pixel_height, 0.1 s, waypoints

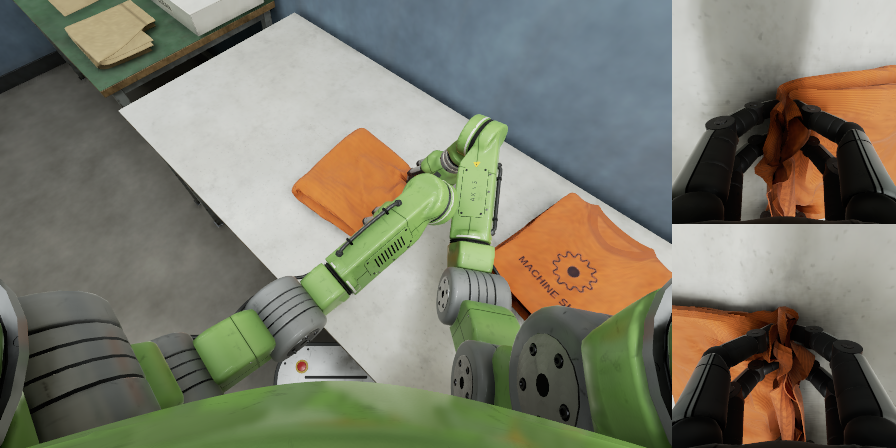R 227 702 471, -22 95 21, 69 30 -66, 3, tips 19 -11 145, 18 8 144, -18 9 144, -18 -11 145. L 105 700 330, -22 95 20, -72 -30 63, 4, tips 19 11 146, 18 -9 145, -18 -10 145, -18 10 145. Base. Head 0 63. Camera 723, 0 89 45, 100 0 0

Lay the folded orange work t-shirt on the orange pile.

R419184026500500500497t500514493i500480490m500482491r500521490 L377231027500500500496t500484493i500520490m500520490r500478489 B500500500
